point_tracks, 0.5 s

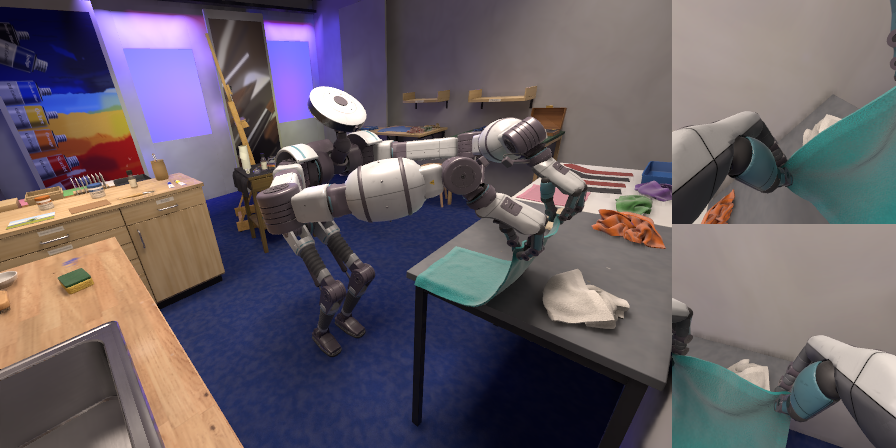R 454 58 745, 40 70 59, 65 24 -72, 0, tips 22 44 154, 30 65 156, 4 60 154. L 637 -21 883, 22 84 49, -65 -25 72, 0, tips 21 -48 155, 25 -66 155, 6 -62 155. Base. Camera 1407, -8 -91 -41
0: (519.8, 211.2, 0.674)
1: (517.5, 245.8, 0.752)
2: (526.5, 248.2, 0.738)
3: (0.022, 0.044, 0.154)
4: (0.030, 0.065, 0.156)
5: (0.004, 0.060, 0.154)
10: (562.8, 177.6, 0.824)
11: (552.6, 215.0, 0.890)
12: (560.7, 216.7, 0.876)
13: (0.021, -0.048, 0.155)
14: (0.025, -0.066, 0.155)
15: (0.006, -0.062, 0.155)
base: (0.000, 0.000, 0.000)

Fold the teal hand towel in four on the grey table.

0: (488.5, 207.7, 0.730)
1: (493.8, 243.6, 0.796)
2: (501.8, 245.0, 0.781)
3: (0.025, 0.079, 0.140)
4: (0.029, 0.042, 0.146)
5: (0.006, 0.051, 0.149)
10: (532.6, 177.6, 0.884)
11: (530.0, 214.6, 0.937)
12: (537.5, 215.4, 0.921)
13: (0.026, -0.083, 0.139)
14: (0.029, -0.044, 0.145)
15: (0.007, -0.051, 0.149)
